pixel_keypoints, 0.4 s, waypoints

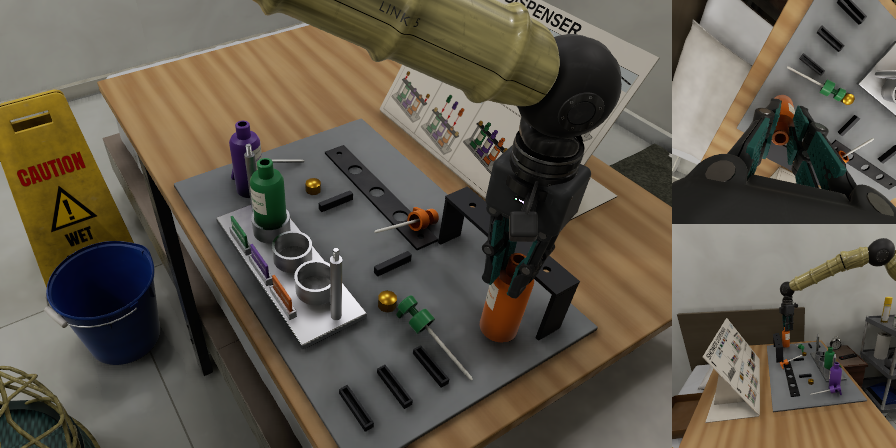R 200 49 675, 0 73 69, -75 -45 48, 19. Camera 653, 0 -73 -69

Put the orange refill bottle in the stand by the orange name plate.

R591292427589443447571436427
